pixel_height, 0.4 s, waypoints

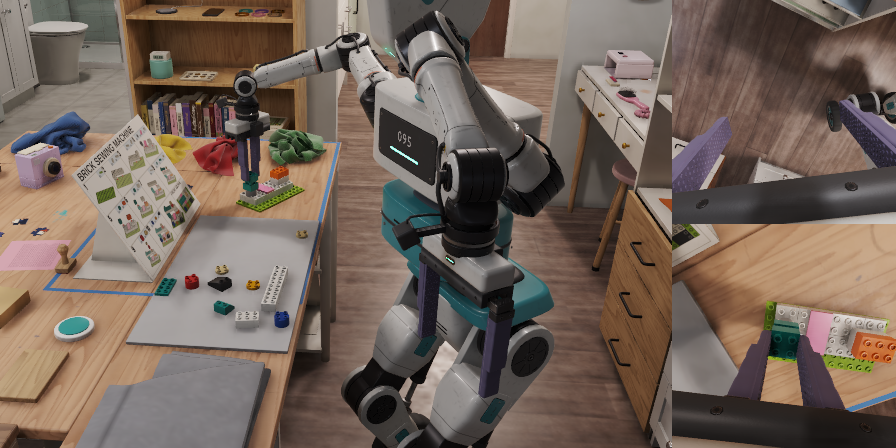R -237 770 1821, 0 100 0, 62 0 79, 30. L 163 575 748, 0 100 0, -45 0 89, 128. Base. Camera 861, 0 45 89, 100 -1 0

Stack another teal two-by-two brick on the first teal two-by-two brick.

R250176081500500499470 L456354288 B500500500
